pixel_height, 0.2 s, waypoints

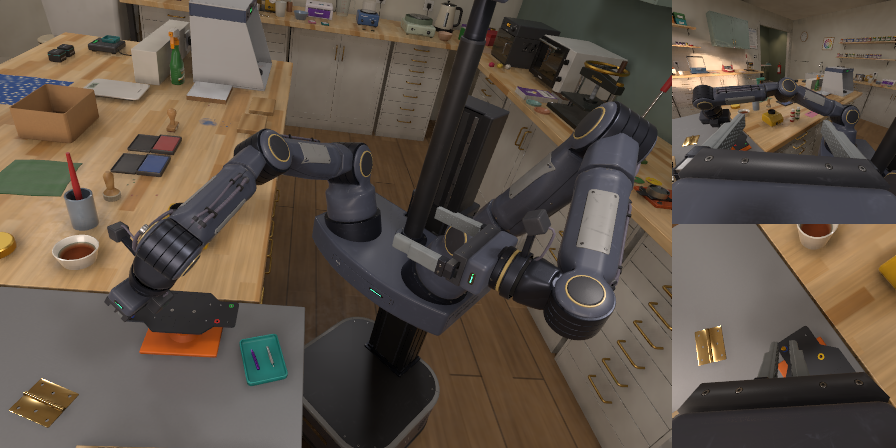R -282 615 521, -45 87 22, 45 0 90, 15. L 186 361 512, -74 7 67, 67 3 74, 110. Camera 702, 8 59 81, 99 -14 0

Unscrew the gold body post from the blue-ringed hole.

R130307087500504500485 L423227341500500500500
